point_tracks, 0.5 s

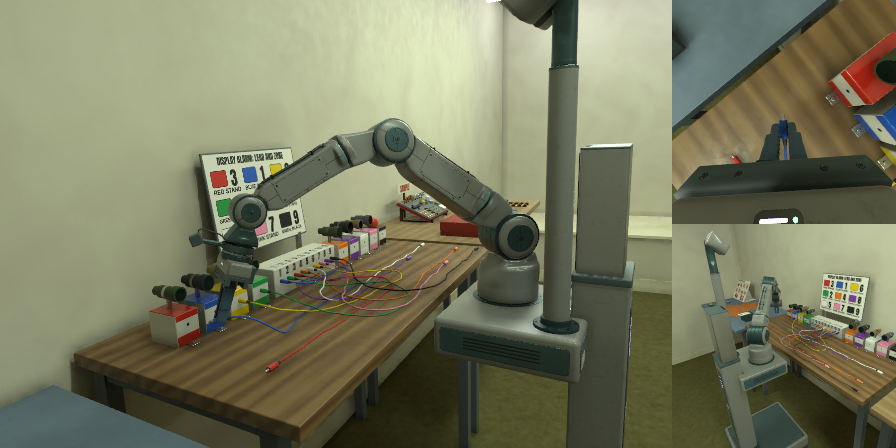R -238 189 975, -25 97 2, -43 -13 89, 11. Base. Camera 440, -5 -98 -18
0: (234.3, 258.4, 0.973)
1: (221.6, 316.7, 0.962)
2: (218.5, 312.2, 0.989)
base: (0.000, 0.000, 0.000)

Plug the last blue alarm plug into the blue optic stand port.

0: (247.0, 254.3, 1.014)
1: (232.0, 306.2, 1.028)
2: (234.8, 302.9, 1.048)
